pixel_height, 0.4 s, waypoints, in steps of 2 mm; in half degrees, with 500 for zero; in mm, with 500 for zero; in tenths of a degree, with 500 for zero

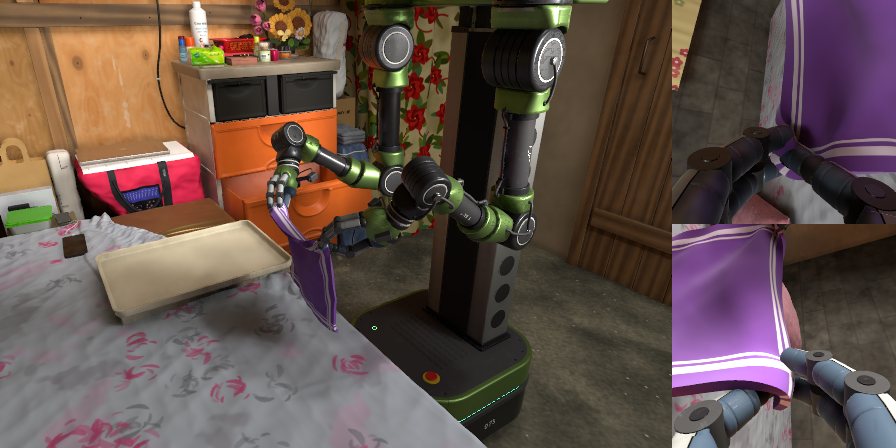R -145 420 1035, -12 19 -97, -17 -97 -17, 0, tips 0 -5 146, 12 6 147, -12 8 148. L -22 423 840, -95 32 3, 32 93 20, 0, tips 0 6 144, 12 -2 147, -12 -3 147. Base. Camera 1192, 0 41 91, 100 0 0

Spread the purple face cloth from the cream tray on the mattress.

R275204386t500531480i500476487m500474487 L325242384t500474484i500522487m500523487 B500500500
